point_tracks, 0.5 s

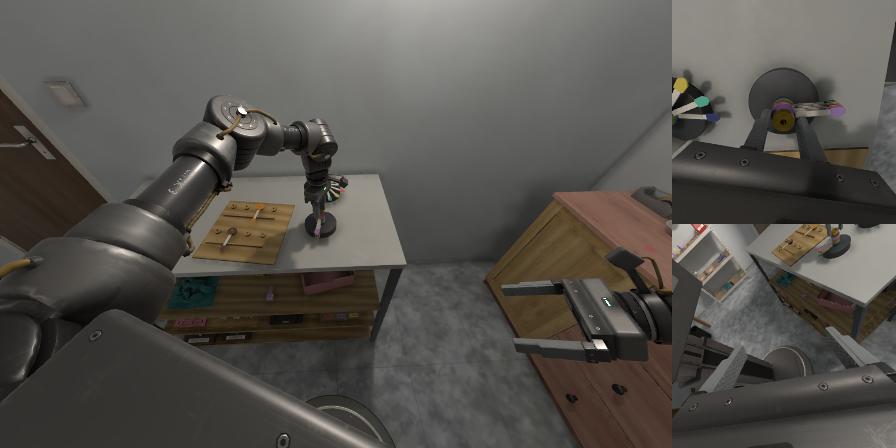R 307 154 382, -79 22 57, 43 -45 78, 110. L -59 -47 807, 0 70 72, -38 66 -64, 36. Camera 628, 0 -70 -72
0: (622.2, 314.2, 0.314)
1: (523.9, 347.5, 0.331)
2: (508.5, 287.7, 0.433)
10: (316.8, 182.4, 0.721)
11: (315.3, 214.8, 0.789)
12: (321.9, 205.2, 0.825)

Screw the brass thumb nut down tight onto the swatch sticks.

0: (622.0, 314.2, 0.314)
1: (523.8, 347.4, 0.331)
2: (508.5, 287.7, 0.433)
10: (316.8, 182.3, 0.721)
11: (323.9, 213.7, 0.793)
12: (313.7, 206.2, 0.821)
